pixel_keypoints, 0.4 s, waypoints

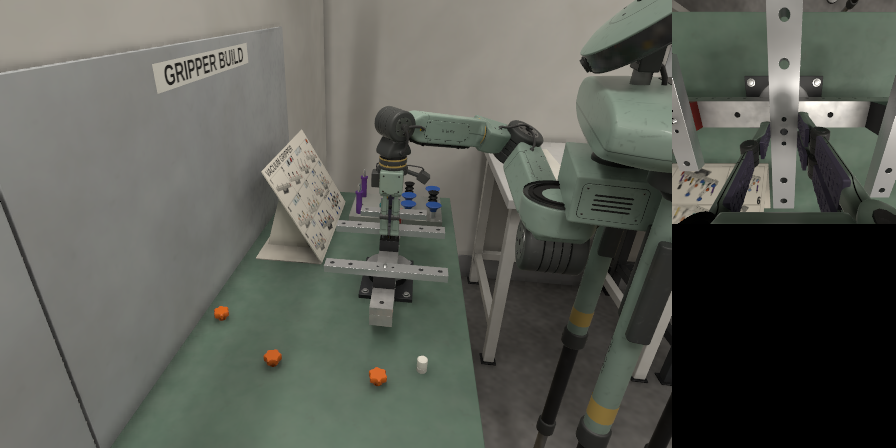R 132 0 1064, 1 89 45, -18 44 -88, 32. Base. Camera 644, -1 -89 -45

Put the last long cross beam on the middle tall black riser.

R555439507552502502552513512 B500500500
